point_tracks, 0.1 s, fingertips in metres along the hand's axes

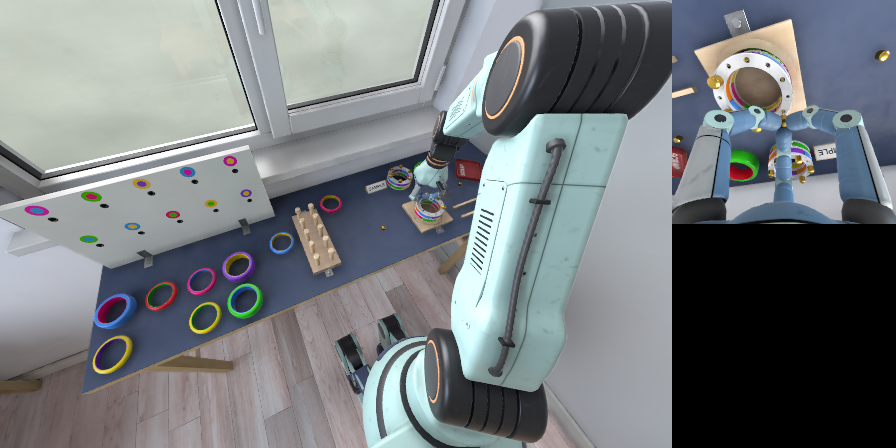R 280 -89 749, 0 56 83, -93 -30 21, 7, tips 0 -12 132, 10 5 132, -10 5 132. Base. Camera 640, 0 -56 -83
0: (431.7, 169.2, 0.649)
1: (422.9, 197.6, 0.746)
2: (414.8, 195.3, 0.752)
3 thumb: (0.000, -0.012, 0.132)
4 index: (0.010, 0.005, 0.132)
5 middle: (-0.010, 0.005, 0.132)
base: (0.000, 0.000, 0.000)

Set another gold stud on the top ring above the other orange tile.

0: (432.1, 170.3, 0.651)
1: (422.0, 198.2, 0.749)
2: (416.0, 196.5, 0.753)
3 thumb: (0.000, -0.007, 0.129)
4 index: (0.004, 0.000, 0.127)
5 middle: (-0.002, 0.002, 0.127)
